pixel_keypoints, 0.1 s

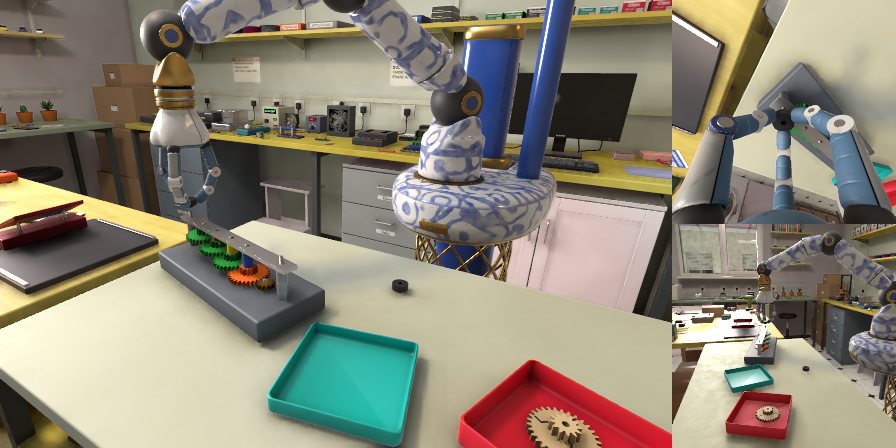R -257 -47 679, -1 94 35, 88 17 -44, 21, tips 0 -19 146, 16 9 146, -16 9 146. Camera 327, 1 -93 -36

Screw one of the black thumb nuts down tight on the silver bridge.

R345359505349462500359466509t500510495i490492494m511492494
